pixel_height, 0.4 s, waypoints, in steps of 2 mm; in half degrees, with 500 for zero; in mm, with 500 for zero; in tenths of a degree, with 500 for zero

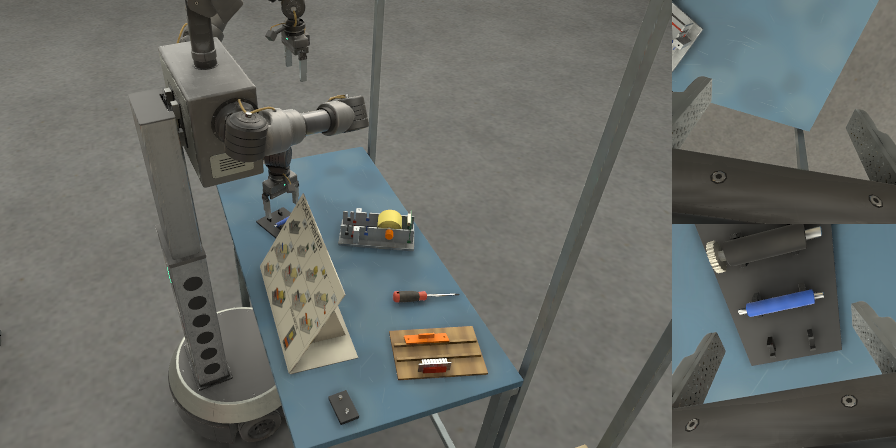R -176 1188 1495, 0 100 0, -74 0 -67, 104. L -124 792 1700, 0 100 0, -43 0 91, 110. Base. Camera 2124, 0 64 76, 100 0 0

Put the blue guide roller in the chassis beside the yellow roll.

R283219441500500501500 L295069666 B500500500
